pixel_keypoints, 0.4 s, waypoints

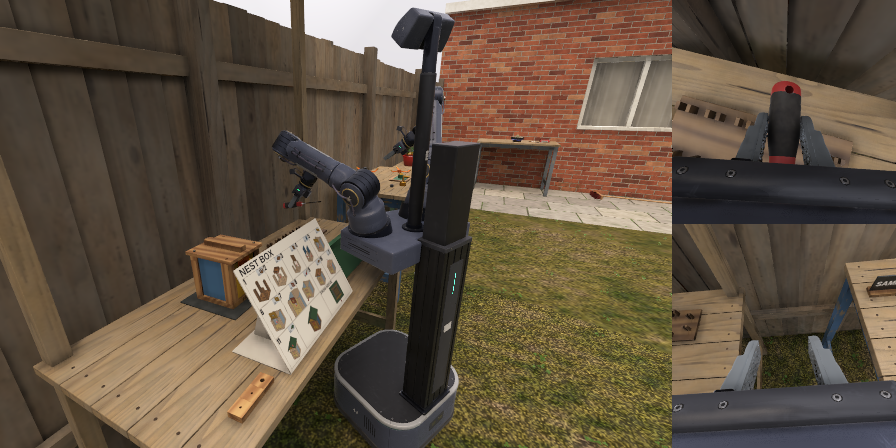R 293 -380 1792, -69 48 54, 44 -32 84, 50. L -219 -98 1584, -54 74 40, 28 -29 92, 32. Base. Camera 641, 0 -94 -35

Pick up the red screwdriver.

R567380500 L488452501475484469476485475 B500500500
